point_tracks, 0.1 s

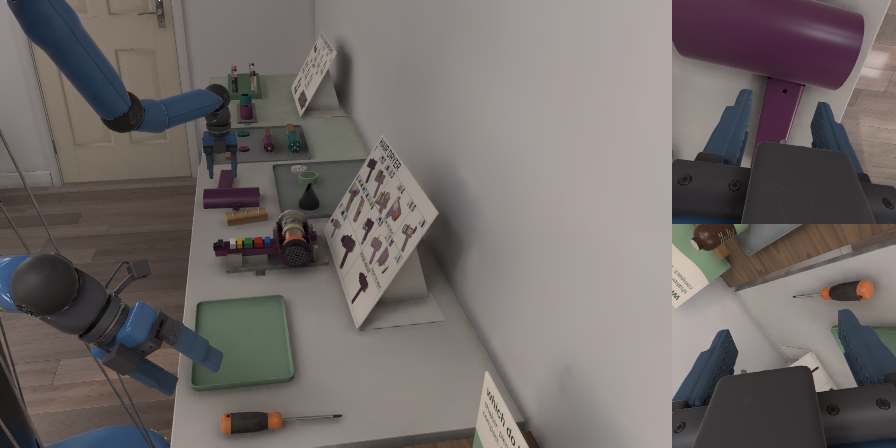R -203 204 833, 68 58 44, -72 45 52, 94. L -328 -148 1751, -1 88 48, -99 6 -12, 56. Base. Camera 802, 1 -87 -49
0: (115.2, 326.6, 0.780)
1: (213.9, 357.1, 0.803)
2: (164.5, 383.4, 0.863)
10: (218.5, 132.7, 1.693)
11: (208.8, 172.5, 1.746)
12: (235.2, 171.3, 1.755)
base: (0.000, 0.000, 0.000)

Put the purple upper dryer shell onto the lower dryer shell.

0: (115.3, 326.8, 0.780)
1: (213.9, 357.4, 0.803)
2: (164.6, 383.6, 0.863)
10: (219.3, 138.3, 1.711)
11: (209.9, 177.4, 1.766)
12: (236.0, 176.4, 1.773)
